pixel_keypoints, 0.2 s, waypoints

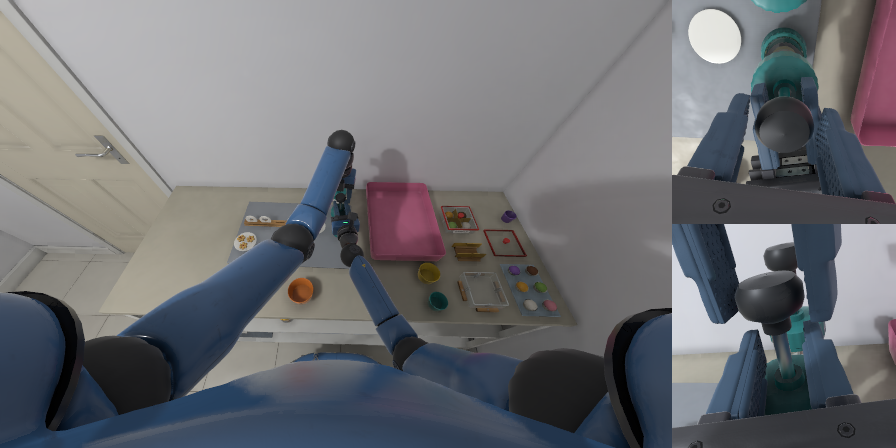R 18 -73 852, -15 -78 61, 99 -12 9, 30. L 17 -96 817, 1 59 81, 98 14 -11, 50. Base. Camera 834, 0 -58 -81

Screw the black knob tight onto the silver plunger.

R510517476498479479512478479 L504414474513456477494451477 B500500500
